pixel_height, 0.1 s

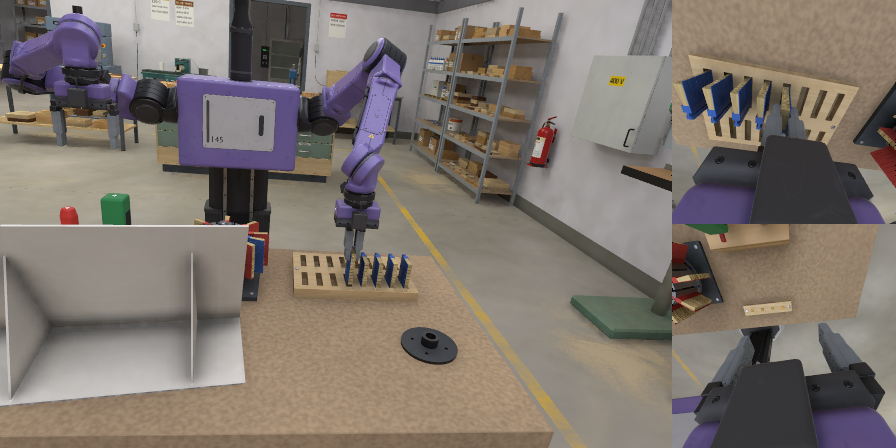R -522 226 951, 0 100 0, -98 0 -19, 94. L 80 415 907, 1 100 1, -99 1 -10, 11. Base. Camera 515, 4 36 93, 99 -10 0

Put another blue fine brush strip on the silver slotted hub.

R088140289500500500500 L351221177500503501489 B500500500
